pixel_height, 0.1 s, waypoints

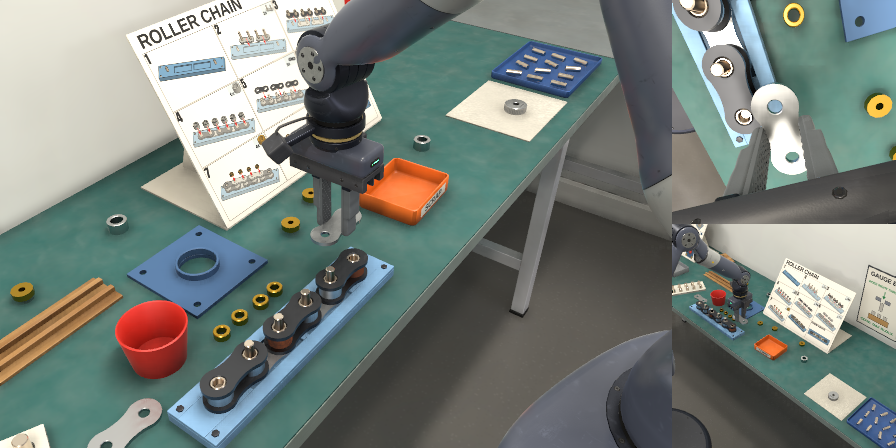R 0 511 680, 0 100 -2, -81 1 59, 28. Base. Camera 593, 0 61 80, 100 0 0

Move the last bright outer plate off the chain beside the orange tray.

R344208065501500499491 B500500500
